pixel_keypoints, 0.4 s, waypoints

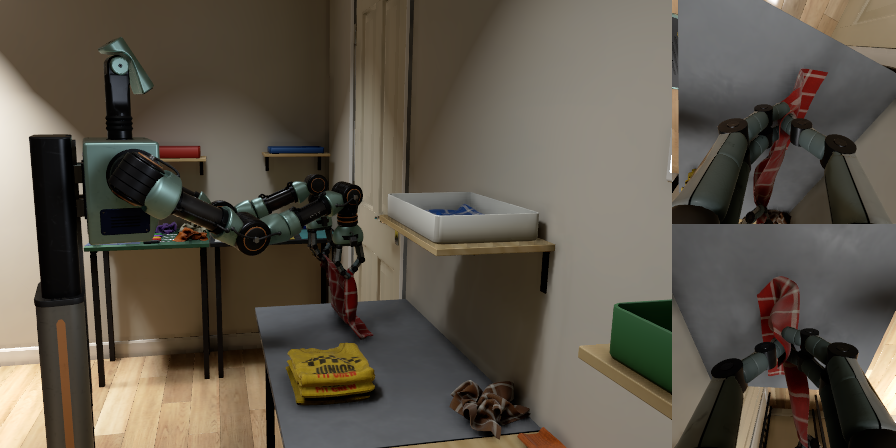R 38 142 1750, 3 96 27, -97 10 -23, 0, tips 0 -5 145, 12 6 146, -12 4 147. L -44 104 1948, 9 99 14, 85 -15 50, 0, tips 0 3 144, 12 -3 148, -12 -2 147. Base. Camera 1413, 1 -98 -18

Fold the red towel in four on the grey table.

R500528494503586496497587496t500525485i500483491m500479488 L472506498478559496473561496t500477485i500522487m500521488 B500500500
